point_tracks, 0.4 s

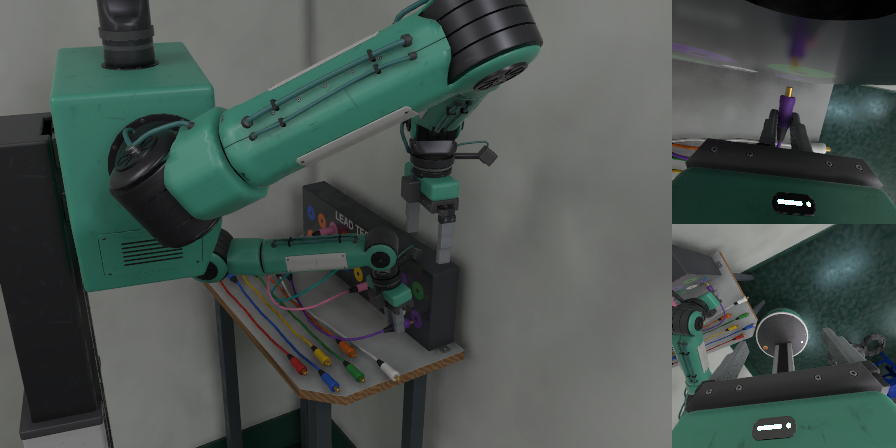R 151 26 1169, 0 91 42, 31 40 -86, 110. L 134 226 1582, 19 84 52, 50 37 -78, 18. Base. Camera 1738, 0 -91 -42
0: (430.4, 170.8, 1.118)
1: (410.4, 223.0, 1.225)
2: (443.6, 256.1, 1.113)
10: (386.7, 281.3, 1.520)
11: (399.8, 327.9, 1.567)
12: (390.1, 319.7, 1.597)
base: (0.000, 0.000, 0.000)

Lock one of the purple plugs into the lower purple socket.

0: (430.6, 170.9, 1.118)
1: (410.6, 223.1, 1.225)
2: (443.8, 256.2, 1.113)
10: (388.6, 280.0, 1.525)
11: (399.3, 324.7, 1.578)
12: (394.2, 320.4, 1.594)
